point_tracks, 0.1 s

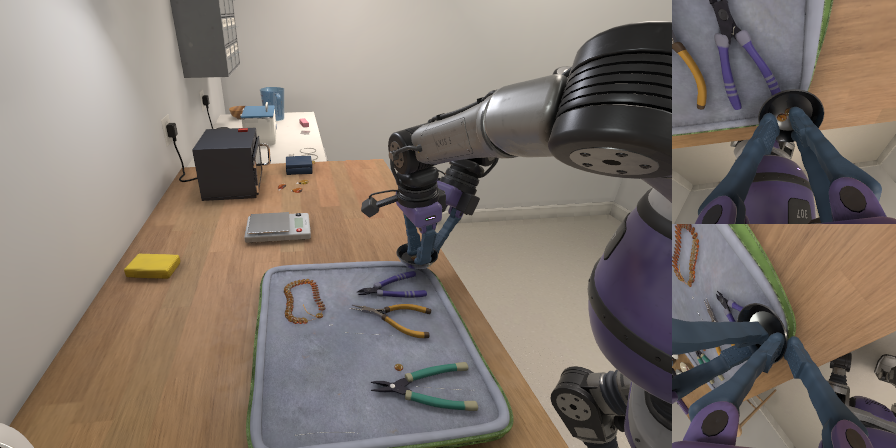R 183 44 755, -37 91 18, 72 16 68, 3. L 154 53 723, 14 81 56, -29 -51 81, 15. Camera 465, -1 -88 -48
0: (455.6, 188.1, 0.733)
1: (426.0, 244.8, 0.747)
2: (432.5, 246.2, 0.762)
10: (416.8, 196.4, 0.655)
11: (413.8, 246.1, 0.737)
12: (422.5, 256.9, 0.709)

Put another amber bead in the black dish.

0: (455.6, 188.0, 0.733)
1: (426.3, 244.7, 0.748)
2: (432.0, 245.9, 0.762)
10: (416.8, 196.4, 0.655)
11: (412.8, 245.0, 0.740)
12: (423.6, 258.2, 0.705)
